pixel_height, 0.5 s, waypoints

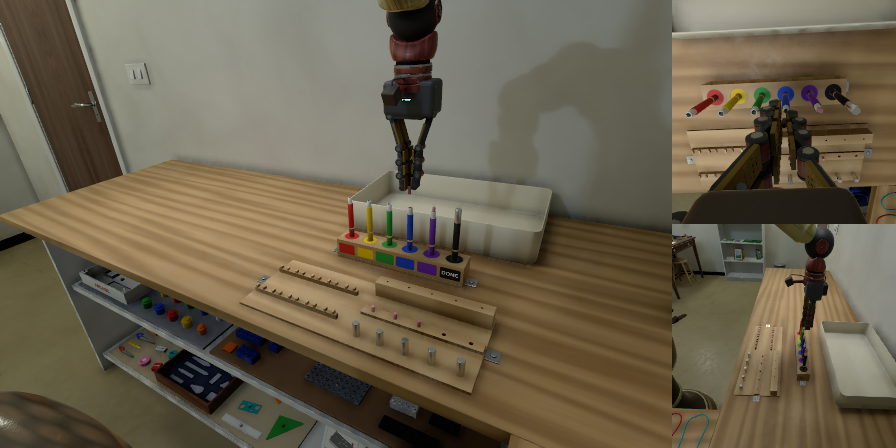R 127 245 681, 1 100 1, 85 0 -53, 5. Base. Camera 436, -3 44 90, 100 7 0

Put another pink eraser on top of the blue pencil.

R411187173500500501495 B500500500
